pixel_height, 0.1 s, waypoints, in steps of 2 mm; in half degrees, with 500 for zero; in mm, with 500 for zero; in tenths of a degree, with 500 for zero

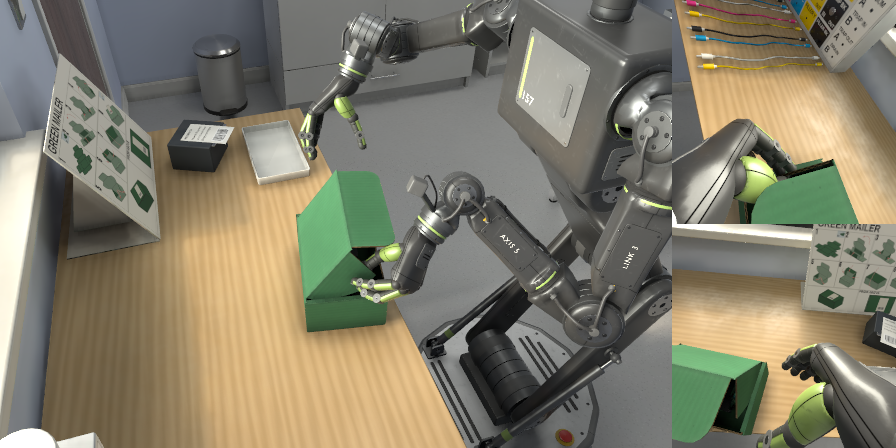R -7 628 932, 20 87 -46, -97 22 0, 85, tips 15 -3 125, 21 97 126, 4 96 125, -12 97 122, -28 96 106. L 32 714 662, -80 55 22, -3 -41 91, 1, tips 17 -38 125, 21 -51 125, 4 -56 125, -12 -50 121, -28 -51 109. Base. Camera 1641, -1 66 75, 100 1 0

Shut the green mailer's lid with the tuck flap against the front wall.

R324153533528464487499t500500500i500500500m500500500r500501500l500501500 L358279462501501500499t501482493i499506497m501511494r500500500l500500500 B500500500
